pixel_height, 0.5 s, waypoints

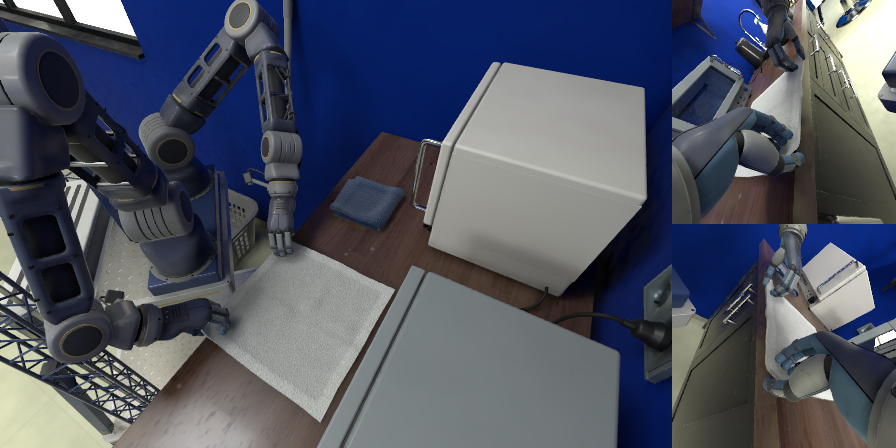R -257 606 290, 17 98 9, 86 -20 47, 24, tips 13 22 104, 18 58 105, 3 59 105, -11 56 102. L -143 605 480, 0 98 -18, -1 18 98, 23, tips 13 -23 104, 17 -58 105, 3 -59 105, -10 -56 102. Camera 617, -2 74 67, 100 3 0

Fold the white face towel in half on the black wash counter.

R213323014491501517487t499505500i500492500m500490500r500494500 L279246014517498500486t499494500i500509500m500509500r500506500
